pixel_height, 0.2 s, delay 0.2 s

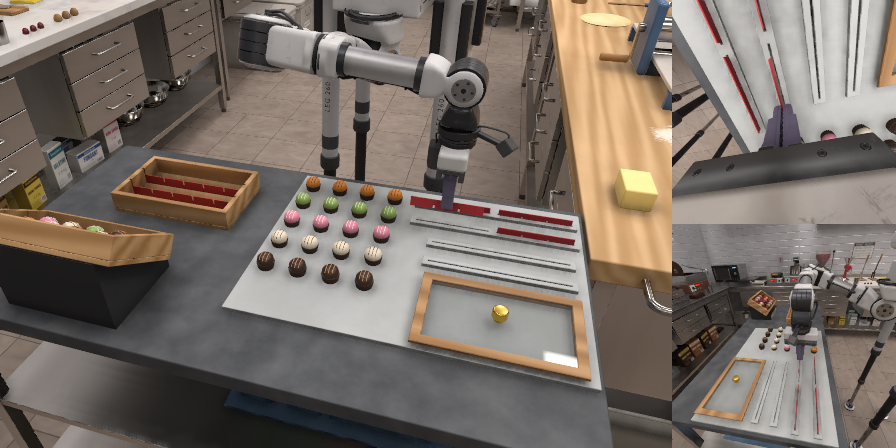R 204 533 805, -1 100 0, -29 0 -96, 1. Base. Camera 603, 0 59 81, 100 0 0

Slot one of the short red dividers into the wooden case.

R389179101501533501499 B500500500
